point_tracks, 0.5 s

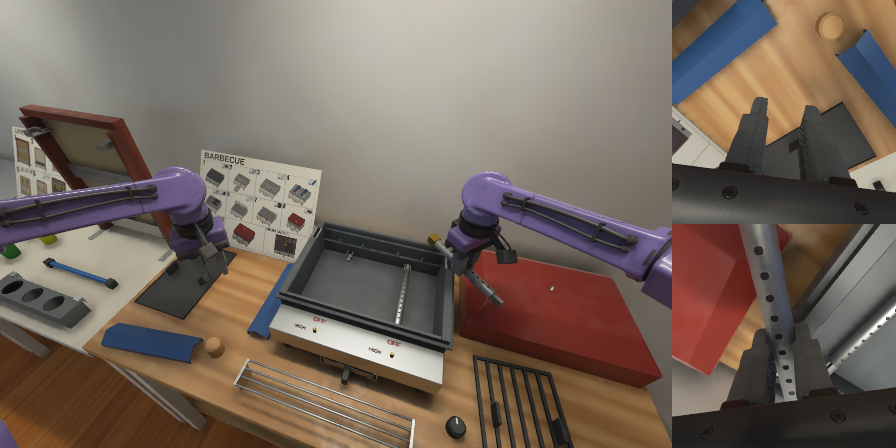R 289 97 643, 10 72 68, -90 35 -25, 20. L -267 101 616, 0 76 65, -91 28 -32, 29. Base. Camera 1443, 0 -76 -65
0: (474.2, 227.8, 0.561)
1: (468.4, 261.8, 0.648)
2: (454.6, 268.6, 0.638)
10: (195.8, 228.1, 0.538)
11: (201.6, 272.6, 0.608)
12: (225.0, 265.2, 0.624)
base: (0.000, 0.000, 0.000)

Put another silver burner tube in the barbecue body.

0: (475.5, 227.9, 0.559)
1: (466.0, 263.5, 0.644)
2: (459.0, 267.0, 0.639)
10: (196.8, 227.8, 0.537)
11: (202.4, 272.3, 0.608)
12: (225.7, 264.9, 0.624)
base: (0.001, 0.000, 0.116)
